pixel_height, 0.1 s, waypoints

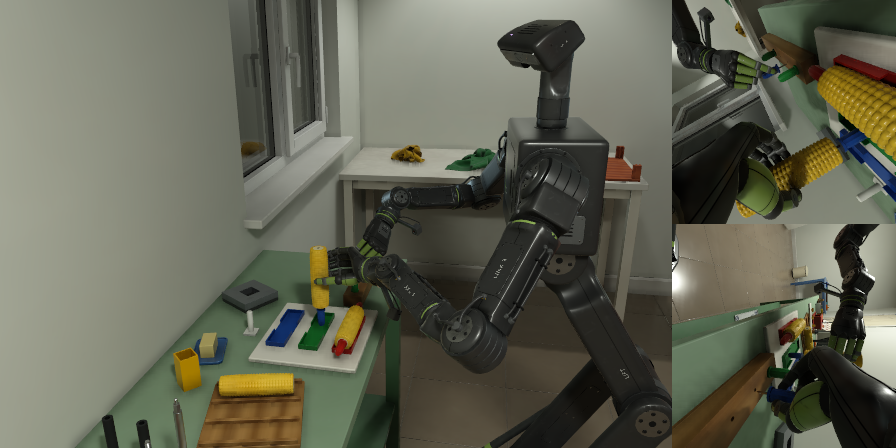R 43 662 1500, -66 75 -6, 7 -1 -100, 3, tips 15 34 124, 16 60 125, 7 44 67, -10 40 59, -21 40 54. L -50 598 1305, -95 24 21, -23 -7 -97, 38, tips 15 -18 124, 21 -71 125, 5 -71 125, -13 -70 122, -27 -67 109. Base. Camera 743, -1 34 94, 100 3 0

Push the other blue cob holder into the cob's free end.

R358257110499501500497t504532485i507466483m500500497r500501498l500501499 L322275146500499499486t498471492i500516496m500507498r500504499l500502500 B500500500
